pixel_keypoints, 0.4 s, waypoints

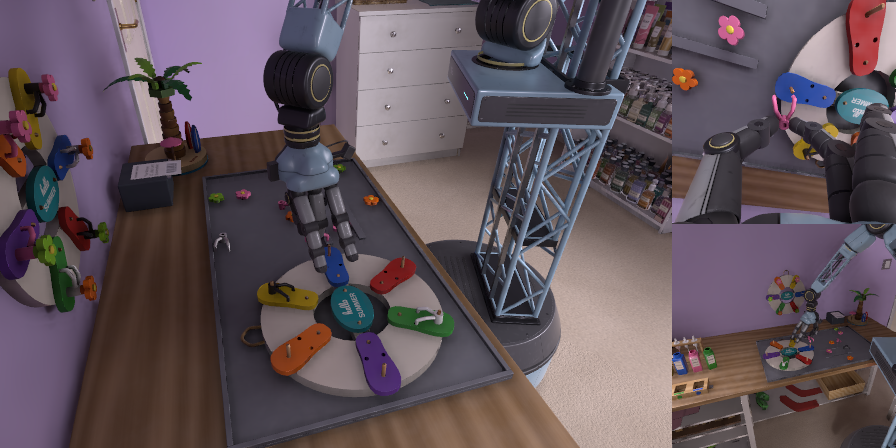R -53 11 822, 2 84 54, 49 46 -74, 11, tips 0 -18 176, 30 111 168, 0 16 178, -30 111 168. Camera 579, 1 -82 -57

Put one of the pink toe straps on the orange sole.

R452500308455590320462600330t500503499i500505496m500495498r500500500
